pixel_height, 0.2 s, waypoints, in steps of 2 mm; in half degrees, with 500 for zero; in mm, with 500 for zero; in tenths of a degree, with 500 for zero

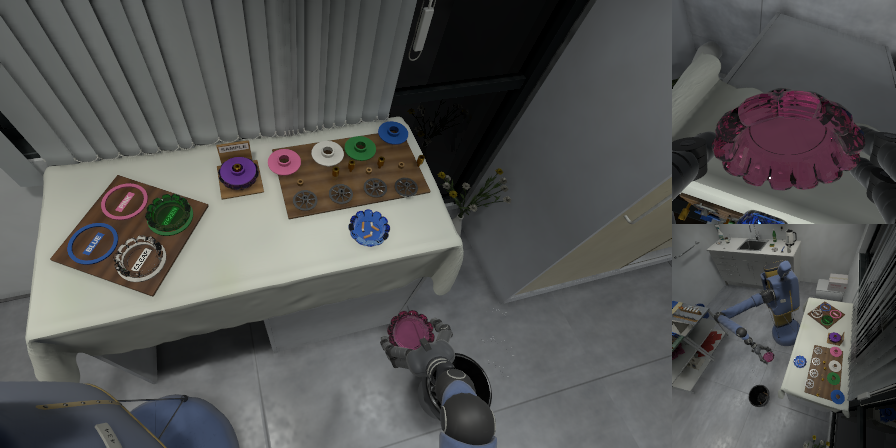R 275 1014 271, -7 78 62, -90 22 -38, 115, tips 0 -68 178, 15 67 178, -15 72 179. Base. Camera 1908, 6 86 51, 100 -7 0

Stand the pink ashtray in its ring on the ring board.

R396321471502494511485t500515501i500485501m500489501 B500500500
